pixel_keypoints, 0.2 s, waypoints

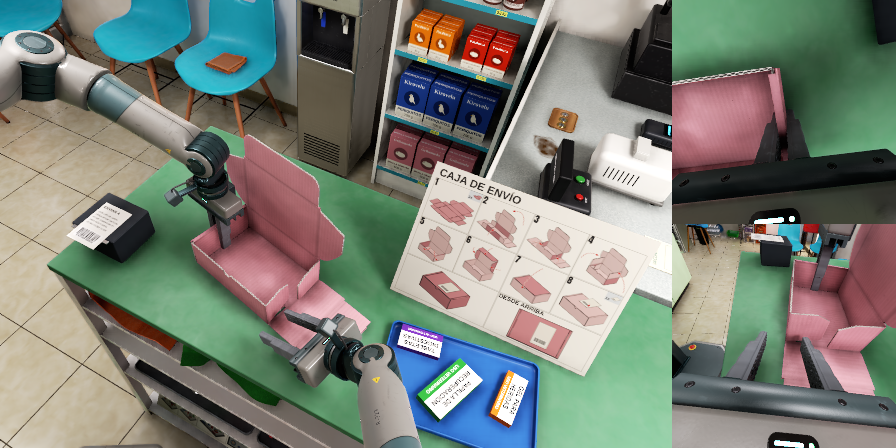R -112 203 942, -68 -12 72, 65 -54 53, 56. L -263 38 1114, -5 66 75, -75 -52 40, 9. Base. Camera 888, 6 -66 -75

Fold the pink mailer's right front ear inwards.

R511709468454701472481659472 L380471501384520500390528503 B500500500
